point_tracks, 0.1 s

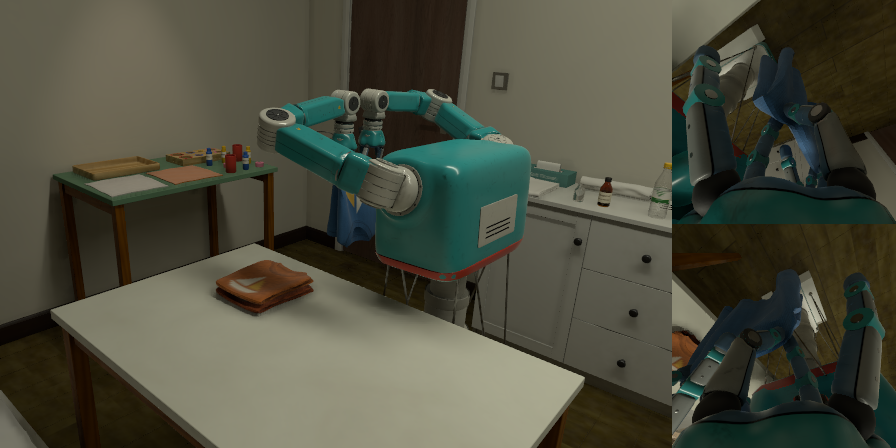R 108 -177 1719, -4 94 34, 89 19 -41, 0, tips 0 -7 123, 76 0 122, 0 6 126, -76 0 122. L 18 -152 1633, -4 94 33, -90 -18 41, 2, tips 0 8 122, 79 0 121, 0 -7 124, -85 0 118. Base. Camera 655, 3 -94 -33
0: (371.3, 130.1, 1.679)
1: (365.9, 167.1, 1.723)
2: (371.7, 168.0, 1.715)
3: (0.000, -0.007, 0.123)
4: (0.076, 0.000, 0.122)
5: (0.000, 0.006, 0.126)
6: (-0.076, 0.000, 0.122)
10: (342.5, 133.4, 1.594)
11: (337.7, 172.4, 1.638)
12: (344.1, 173.3, 1.629)
13: (0.000, 0.008, 0.122)
14: (0.079, 0.000, 0.121)
15: (0.000, -0.007, 0.124)
16: (-0.085, 0.000, 0.118)
base: (0.000, 0.000, 0.000)

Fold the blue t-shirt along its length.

0: (369.6, 130.4, 1.679)
1: (364.5, 167.4, 1.723)
2: (370.3, 168.3, 1.715)
3: (0.000, 0.010, 0.113)
4: (0.075, 0.000, 0.122)
5: (0.000, -0.023, 0.107)
10: (340.4, 133.9, 1.594)
11: (336.1, 172.9, 1.637)
12: (342.0, 173.7, 1.629)
13: (0.000, -0.007, 0.113)
15: (0.000, 0.018, 0.106)
16: (-0.084, 0.000, 0.118)
base: (0.032, 0.000, -0.002)
